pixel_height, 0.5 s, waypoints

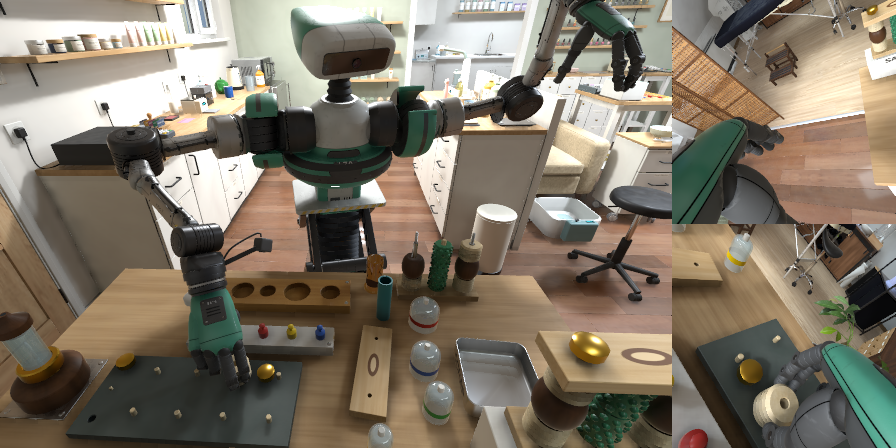R -180 486 355, -1 100 -1, 39 0 -92, 37, tips 15 21 125, 24 73 126, 6 74 125, -10 40 65, -22 39 59. L 496 98 699, 0 100 0, -45 0 89, 96, tips 15 12 123, 21 -106 124, 4 -106 125, -13 -107 122, -28 -104 102. Base. Camera 530, -1 51 86, 100 2 0

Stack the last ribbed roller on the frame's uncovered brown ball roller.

R239343085500501500484t502526493i498485497m500486496r500500494l501501496 L588080431 B500500500
